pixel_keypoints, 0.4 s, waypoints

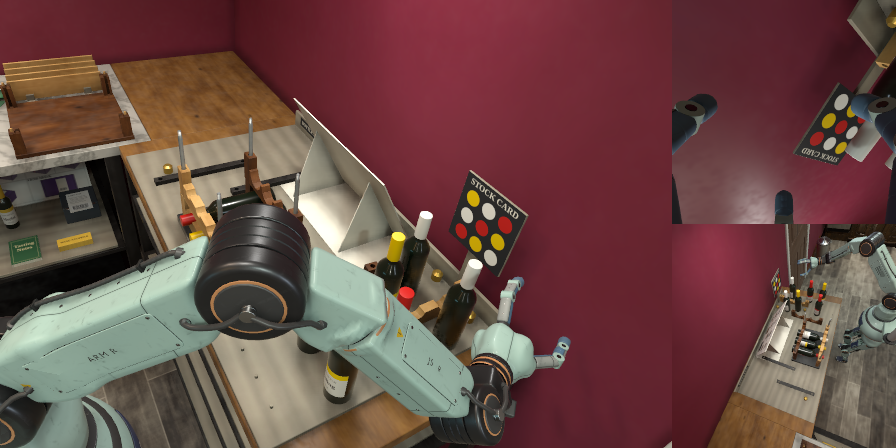R 312 163 806, 58 -32 75, -79 -45 42, 119, tips 0 -68 147, 59 34 147, -58 34 146. Base. Camera 868, 11 -75 -65

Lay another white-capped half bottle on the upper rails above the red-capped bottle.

R617750632652687663577664603t500500500i500500500m500500500 B500500500
